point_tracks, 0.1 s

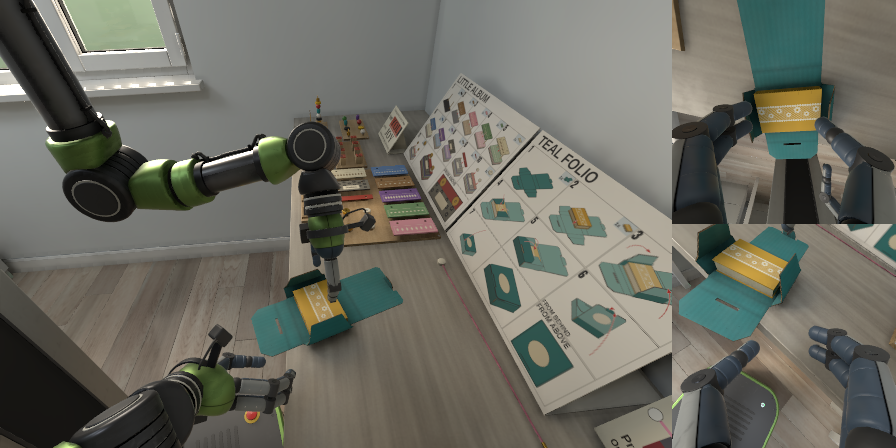R -104 236 516, 62 18 76, 74 16 -65, 54, tips 0 -36 145, 12 35 146, -12 35 146. L -16 97 602, 0 75 66, 23 65 -73, 69, tips 0 43 145, 12 -43 146, -12 -43 146. Base. Camera 1346, -3 -77 -63
0: (198.6, 387.0, 0.424)
1: (256.2, 361.4, 0.540)
2: (284.7, 382.6, 0.492)
3: (0.000, -0.036, 0.145)
4: (0.012, 0.035, 0.146)
5: (-0.012, 0.035, 0.146)
10: (324.9, 227.6, 0.523)
11: (331.5, 294.6, 0.570)
12: (321.5, 257.9, 0.635)
13: (0.000, 0.043, 0.145)
14: (0.012, -0.043, 0.146)
15: (-0.012, -0.043, 0.146)
base: (0.000, 0.000, 0.000)

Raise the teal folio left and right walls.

0: (198.4, 387.5, 0.424)
1: (256.0, 361.5, 0.539)
2: (284.8, 382.8, 0.491)
3: (0.000, -0.035, 0.145)
10: (329.6, 228.0, 0.529)
11: (337.0, 296.3, 0.570)
12: (318.5, 262.9, 0.634)
13: (0.000, 0.044, 0.145)
